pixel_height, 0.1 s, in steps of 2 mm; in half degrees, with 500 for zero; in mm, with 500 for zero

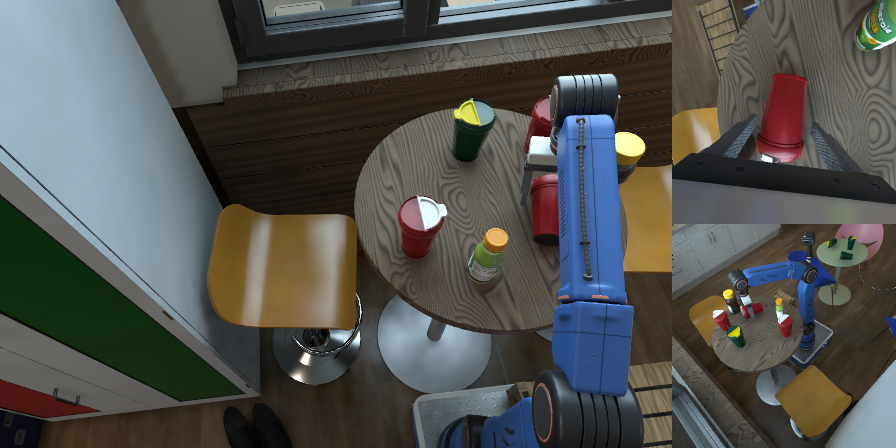R 405 832 536, 14 99 -6, -95 15 27, 101. Camera 1907, -6 86 51, 100 7 0

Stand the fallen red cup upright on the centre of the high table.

R550205529492501501500
